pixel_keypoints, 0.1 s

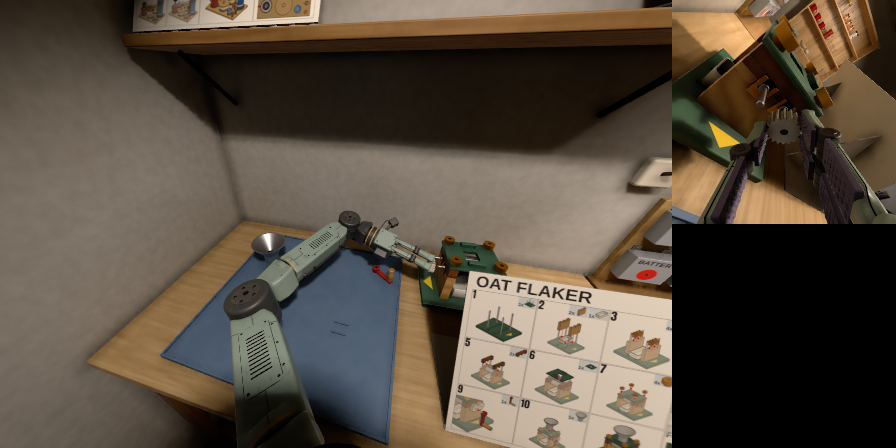R 249 109 637, 86 43 -28, -13 -35 -93, 34. Base. Camera 549, 0 -83 -56

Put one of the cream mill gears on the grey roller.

R548527500585558494588553506 B500500500
